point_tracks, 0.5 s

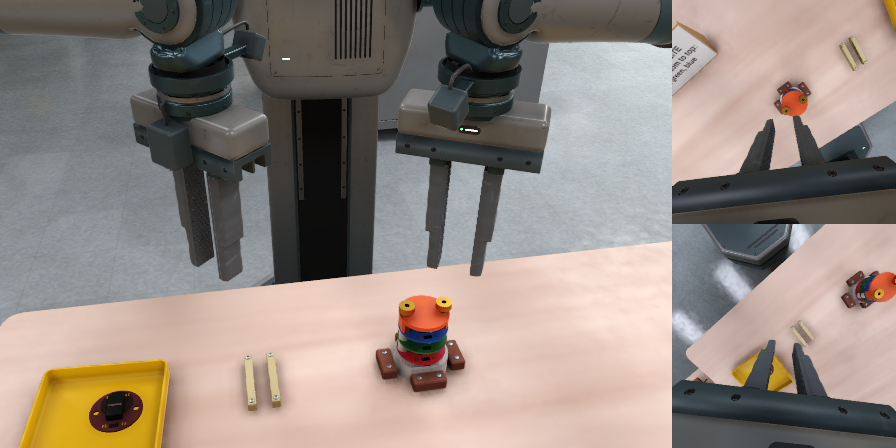R -121 34 654, 0 84 55, 80 33 -50, 30. L 123 33 663, 0 84 54, -95 -17 26, 32. Camera 532, 0 -84 -55
0: (201.1, 150.1, 0.588)
1: (197.7, 248.4, 0.667)
2: (232.4, 266.0, 0.642)
10: (468.4, 149.7, 0.598)
11: (430.1, 251.0, 0.670)
12: (480.9, 260.3, 0.657)

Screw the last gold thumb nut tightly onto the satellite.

0: (202.5, 149.6, 0.589)
1: (198.8, 248.0, 0.667)
2: (233.6, 265.6, 0.642)
10: (520.8, 113.4, 0.632)
11: (478.7, 216.0, 0.700)
12: (527.9, 218.6, 0.695)
